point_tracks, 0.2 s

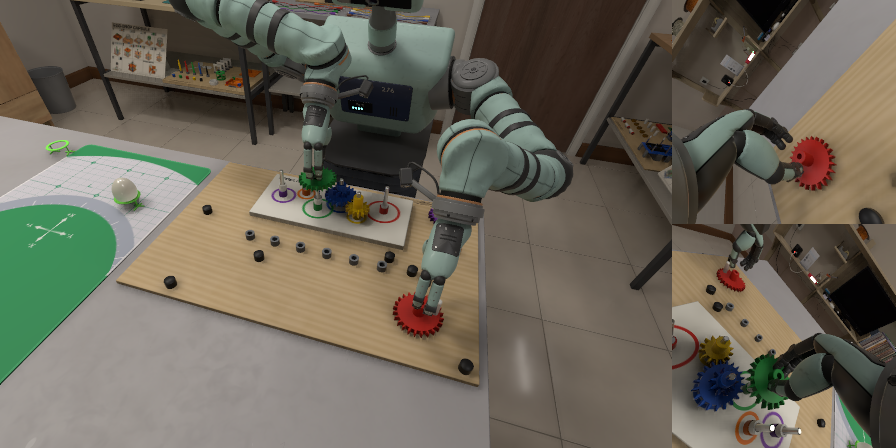R -35 -99 657, -3 74 67, -24 65 -72, 11, tips 13 28 105, 20 52 105, 6 51 106. L 129 99 512, -3 74 68, 30 -64 71, 29, tips 12 -19 104, 20 -60 105, 5 -60 105. Base. Camera 482, 3 -74 -67
0: (316.1, 107.4, 0.576)
1: (318.7, 165.0, 0.668)
2: (314.0, 174.0, 0.646)
3: (0.013, 0.028, 0.105)
4: (0.020, 0.052, 0.105)
5: (0.006, 0.051, 0.106)
10: (443.7, 232.0, 0.431)
11: (426.2, 279.0, 0.530)
12: (422.2, 305.2, 0.495)
13: (0.012, -0.019, 0.104)
14: (0.020, -0.060, 0.105)
15: (0.005, -0.060, 0.105)
base: (0.000, 0.000, 0.000)

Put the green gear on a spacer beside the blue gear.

0: (315.5, 109.0, 0.578)
1: (317.5, 167.7, 0.666)
2: (314.7, 173.6, 0.652)
3: (0.013, 0.038, 0.102)
4: (0.019, 0.047, 0.104)
5: (0.005, 0.045, 0.104)
10: (443.5, 232.0, 0.431)
11: (426.1, 278.9, 0.530)
12: (422.1, 305.4, 0.495)
